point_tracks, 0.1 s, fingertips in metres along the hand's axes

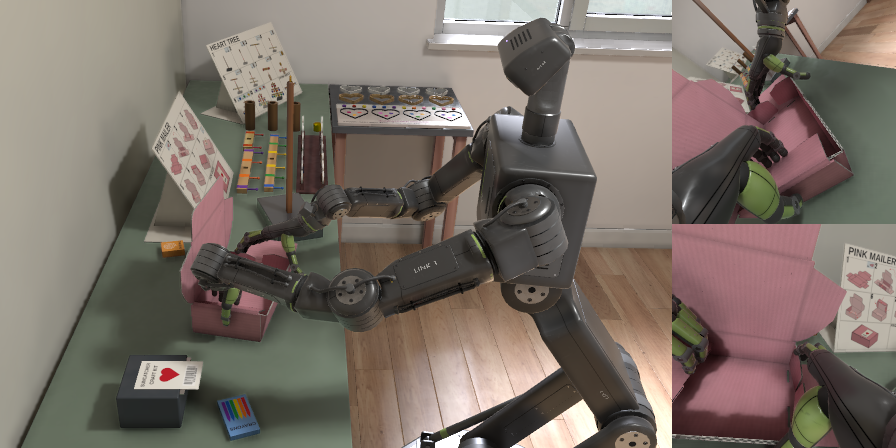R -160 103 1691, -29 95 11, -89 -31 33, 96, tips 15 -37 106, 21 131 106, 4 130 108, -12 131 105, -31 125 84. L -225 183 1539, -12 83 55, -12 53 -84, 53, tips 15 -14 124, 20 -82 125, 3 -82 125, -12 -80 121, -28 -80 109. Base. Camera 1755, 4 -87 -49
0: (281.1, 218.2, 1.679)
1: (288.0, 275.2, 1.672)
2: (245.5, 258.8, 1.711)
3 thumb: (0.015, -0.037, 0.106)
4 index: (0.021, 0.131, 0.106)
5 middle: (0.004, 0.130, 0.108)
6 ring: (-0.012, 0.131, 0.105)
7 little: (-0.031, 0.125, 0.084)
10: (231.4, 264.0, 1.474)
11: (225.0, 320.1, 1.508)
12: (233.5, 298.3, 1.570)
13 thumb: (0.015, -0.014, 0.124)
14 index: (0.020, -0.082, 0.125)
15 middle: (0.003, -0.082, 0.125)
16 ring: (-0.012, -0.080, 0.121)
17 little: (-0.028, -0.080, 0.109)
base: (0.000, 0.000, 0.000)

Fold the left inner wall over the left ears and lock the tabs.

0: (280.5, 222.1, 1.685)
1: (289.8, 278.6, 1.676)
2: (247.4, 264.3, 1.718)
3 thumb: (0.015, -0.037, 0.107)
4 index: (0.014, 0.110, 0.116)
6 ring: (-0.012, 0.130, 0.105)
7 little: (-0.030, 0.125, 0.084)
10: (231.2, 264.1, 1.475)
11: (225.7, 318.0, 1.515)
12: (232.4, 300.6, 1.565)
13 thumb: (0.015, -0.018, 0.125)
15 middle: (0.003, -0.080, 0.124)
